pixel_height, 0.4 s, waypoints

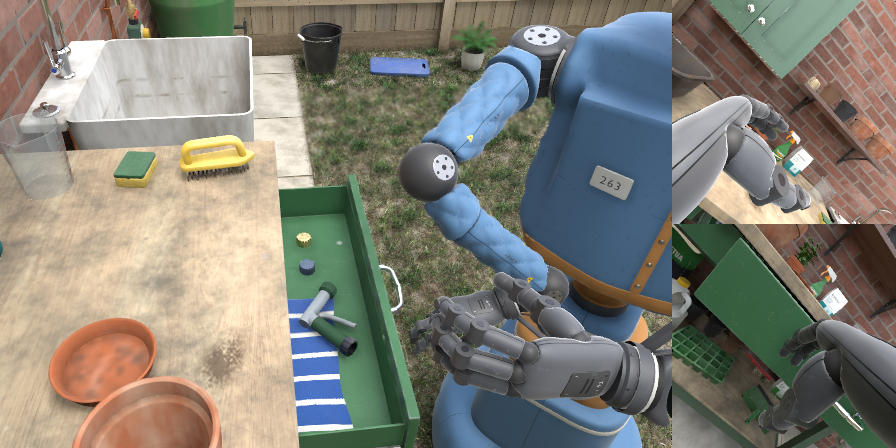R 202 813 627, -45 89 6, -88 -43 -22, 72, tips 17 2 124, 28 91 125, 6 91 125, -13 40 66. L 148 404 368, -62 0 78, 77 14 62, 78, tips 16 1 123, 28 -94 124, 6 -94 124, -17 -94 121. Camera 853, 1 64 77, 100 -2 0

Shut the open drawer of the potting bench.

R399354025499500500500t500500500i500499500m500500500r500500500 L477298450501501500499t500500500i500500500m500500500r500500500
